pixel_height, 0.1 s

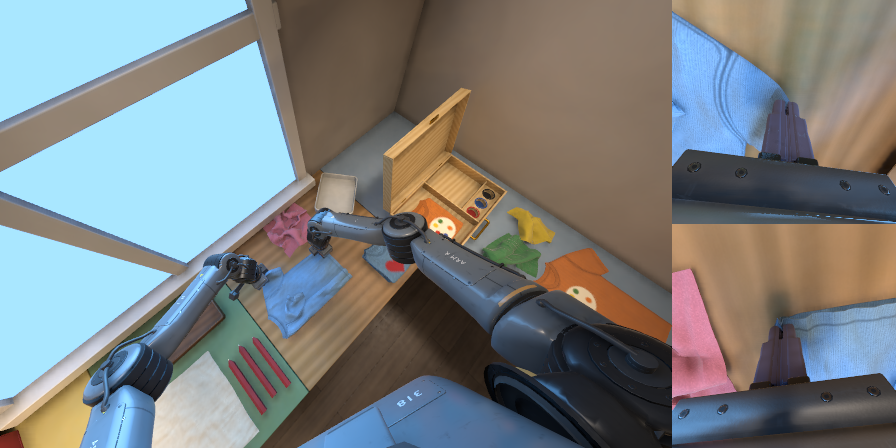R -65 931 277, -4 100 4, 70 6 -71, 2. L -295 908 155, -4 100 5, -69 -6 72, 2. Base. Head -25 67. Camera 952, 0 92 40, 100 0 0

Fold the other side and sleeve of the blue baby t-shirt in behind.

R320250026503500503498 L261279061503500503501 B500500500
